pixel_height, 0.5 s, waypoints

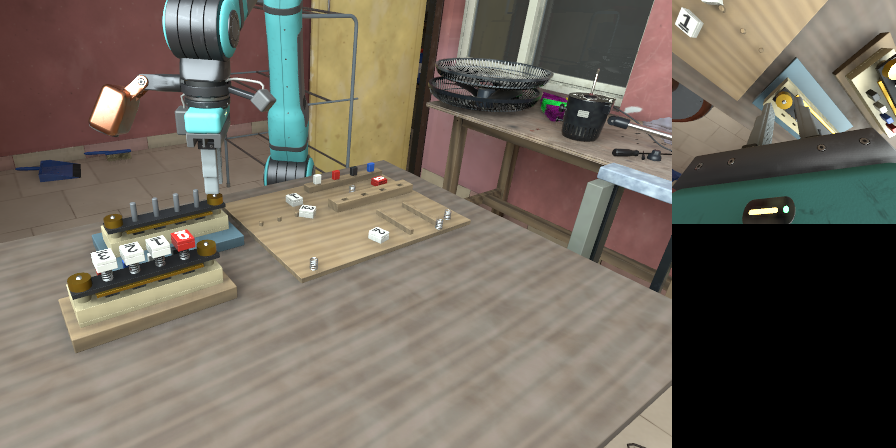R -176 303 699, 0 100 0, 7 0 -100, 29. Camera 402, 2 47 88, 100 -5 0

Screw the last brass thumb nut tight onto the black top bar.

R214193076500437500500
